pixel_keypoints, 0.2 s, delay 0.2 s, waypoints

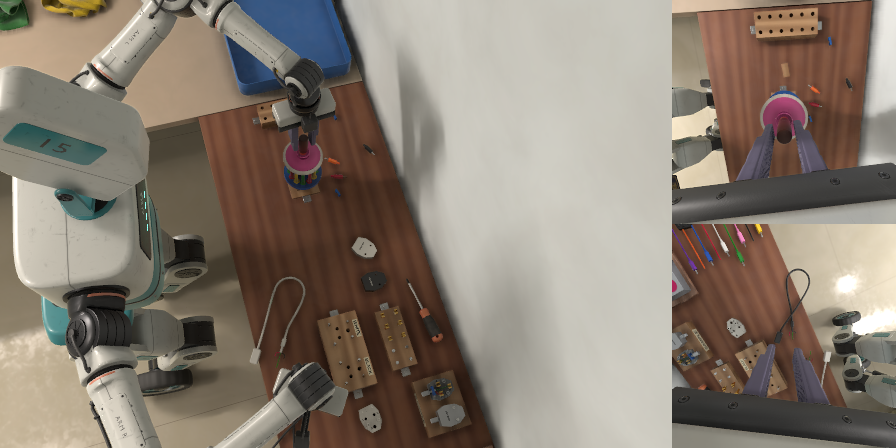R -55 356 1237, -6 35 93, -95 -30 5, 29. L -78 -195 1440, -6 35 93, 93 -32 18, 32. Base. Camera 1514, 6 -36 -93

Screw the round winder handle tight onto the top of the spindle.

R473751500 L467337500471374498462378502 B500500500
